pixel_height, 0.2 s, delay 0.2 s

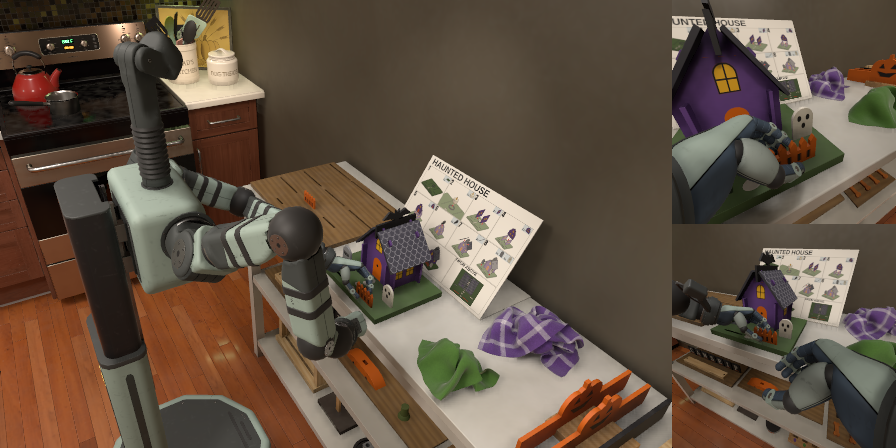R 33 862 907, -37 71 61, 85 0 52, 28, tips 13 19 104, 18 59 105, 3 60 106, -10 61 102. L 95 903 1072, 41 69 -60, -87 9 -48, 25, tips 13 -22 104, 18 -59 105, 4 -60 105, -10 -65 102. Base. Camera 943, 2 54 84, 100 -3 0

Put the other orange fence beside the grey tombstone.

R339323081t500500500i501500500m500500500r500500500 L361289046500500500501t500502500i500501500m500501500r500502500 B500500500
